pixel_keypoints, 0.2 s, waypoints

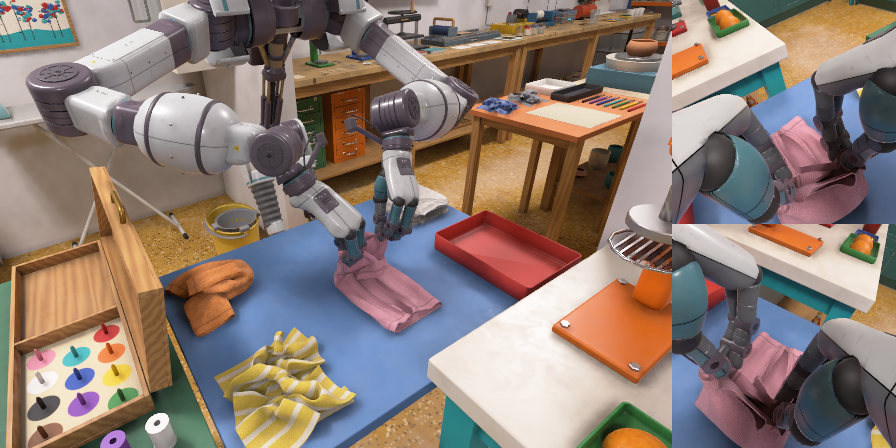R 25 54 851, 18 67 72, 68 45 -58, 0, tips 21 53 151, 25 70 155, 6 66 153. L 98 14 879, -25 84 49, -40 -55 73, 0, tips 22 -53 151, 25 -70 154, 6 -66 152. Base. Camera 585, -5 -86 -51

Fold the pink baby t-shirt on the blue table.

R506484487512539490519546491t505529486i504475489m501491496 L569441486547510489552519489t503473487i504522491m501507497
